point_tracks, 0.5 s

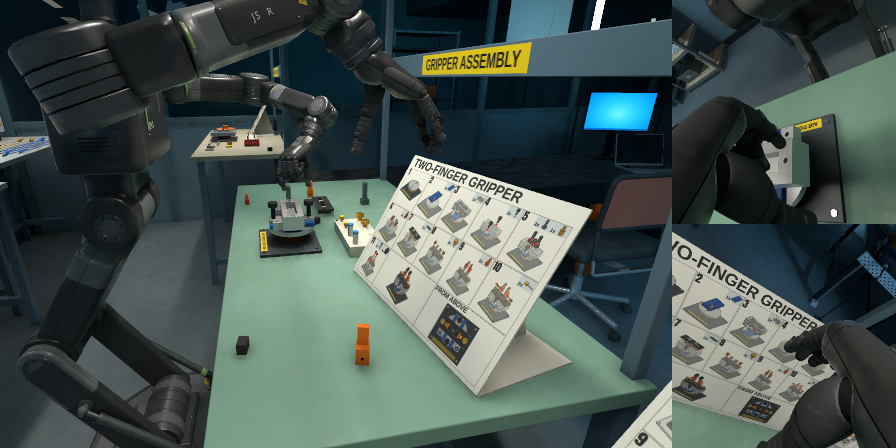R 89 -121 603, 0 94 35, 98 -7 19, 96, tips 15 -12 123, 21 106 124, 4 106 125, -13 107 122, -28 104 102. L -119 -115 1123, 6 96 28, 82 -21 54, 44, tips 15 -4 126, 15 -83 125, 6 -44 74, -10 -40 66, -21 -39 59. Base. Camera 429, 0 -94 -35
0: (396.7, 61.9, 0.560)
1: (356.2, 146.7, 0.592)
2: (427.3, 144.2, 0.613)
3: (0.015, -0.012, 0.123)
4: (0.021, 0.106, 0.124)
5: (0.004, 0.106, 0.125)
6: (-0.013, 0.107, 0.122)
7: (-0.028, 0.104, 0.102)
10: (290.1, 141.1, 1.090)
11: (303.6, 181.5, 1.141)
12: (284.2, 184.9, 1.106)
13: (0.015, -0.004, 0.126)
14: (0.015, -0.083, 0.125)
15: (0.006, -0.044, 0.074)
16: (-0.010, -0.040, 0.066)
17: (-0.021, -0.039, 0.059)
base: (0.000, 0.000, 0.000)

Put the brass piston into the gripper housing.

0: (396.5, 61.2, 0.559)
1: (356.1, 146.2, 0.591)
2: (427.3, 143.6, 0.613)
10: (273.7, 151.0, 1.191)
11: (286.8, 187.1, 1.240)
12: (279.5, 190.5, 1.203)
13: (0.015, -0.019, 0.124)
14: (0.015, -0.068, 0.125)
15: (0.006, -0.043, 0.075)
16: (-0.010, -0.040, 0.065)
